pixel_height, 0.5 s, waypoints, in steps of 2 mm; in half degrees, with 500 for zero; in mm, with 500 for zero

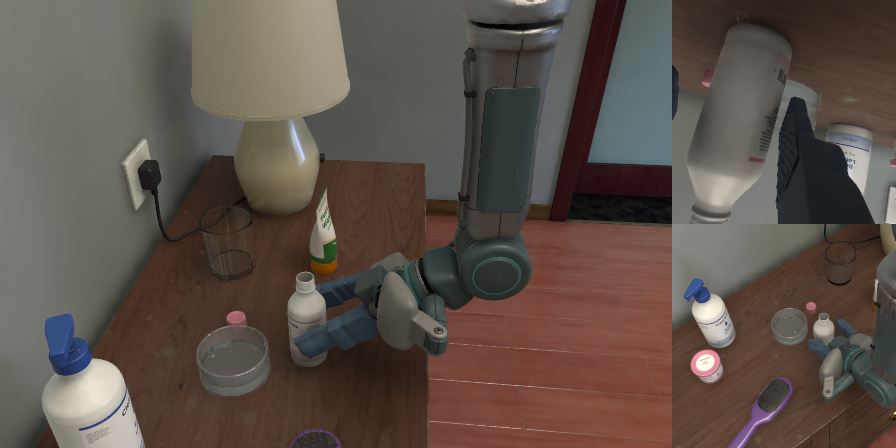R -41 537 536, -82 57 5, -6 0 -100, 68. Camera 1391, -1 56 83, 100 2 0

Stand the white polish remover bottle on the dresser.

R367317450500500500500
